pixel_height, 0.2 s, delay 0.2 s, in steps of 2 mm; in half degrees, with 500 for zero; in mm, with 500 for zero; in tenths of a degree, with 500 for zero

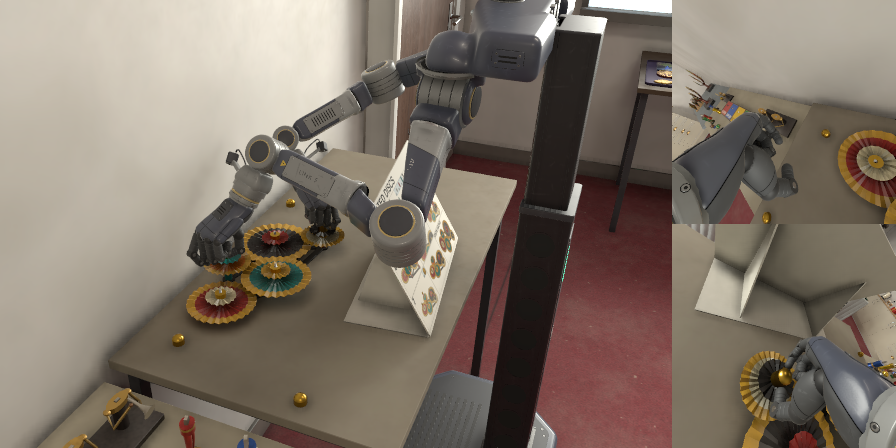R -36 872 1478, 0 100 -1, 70 0 -71, 19, tips 17 23 106, 17 70 108, 6 44 74, -10 40 66, -22 39 59. L -227 731 1101, 1 100 0, 83 0 56, 19, tips 16 -23 107, 17 -71 108, 6 -43 74, -10 -40 66, -21 -39 59. Base. Camera 1735, 0 50 86, 100 0 0

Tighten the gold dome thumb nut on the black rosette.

R321226432500504500491t500504499i500496499m500500500r500500499l500500500 L218262502t500500500i500499500m500499499r500500500l501500499 B500500500
